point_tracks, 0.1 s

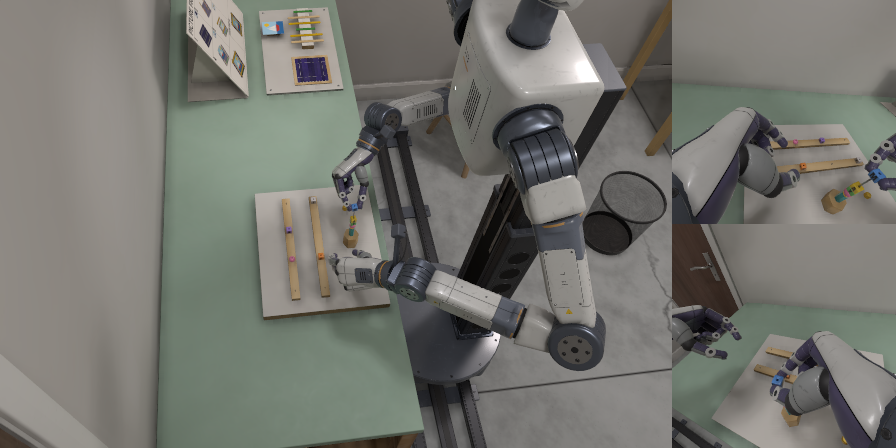R 42 -47 1468, 14 97 21, -97 17 -16, 3, tips 17 33 124, 16 56 126, 6 45 63, -10 43 56, -22 42 50. L 22 72 1391, -20 -24 95, 97 -18 16, 20, tips 15 -22 124, 15 -71 125, 6 -43 74, -10 -40 66, -22 -39 59. Base. Camera 1388, 3 -55 -83
0: (345.6, 155.3, 1.443)
1: (356.6, 203.1, 1.470)
2: (347.6, 204.7, 1.466)
3: (0.017, 0.033, 0.124)
4: (0.016, 0.056, 0.126)
5: (0.006, 0.045, 0.063)
6: (-0.010, 0.043, 0.056)
7: (-0.022, 0.042, 0.050)
10: (356.4, 270.1, 1.277)
11: (352.7, 252.5, 1.394)
12: (336.0, 255.7, 1.388)
13: (0.015, -0.022, 0.124)
14: (0.015, -0.071, 0.125)
15: (0.006, -0.043, 0.074)
16: (-0.010, -0.040, 0.066)
17: (-0.022, -0.039, 0.059)
base: (0.000, 0.000, 0.000)

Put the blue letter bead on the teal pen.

0: (345.5, 156.9, 1.448)
1: (355.9, 204.6, 1.475)
2: (348.1, 206.0, 1.472)
3: (0.017, 0.049, 0.118)
4: (0.019, 0.038, 0.119)
5: (0.006, 0.044, 0.064)
7: (-0.021, 0.042, 0.050)
10: (356.4, 270.1, 1.277)
11: (352.8, 252.4, 1.394)
12: (336.0, 255.7, 1.388)
14: (0.015, -0.071, 0.126)
15: (0.006, -0.044, 0.073)
17: (-0.021, -0.038, 0.059)
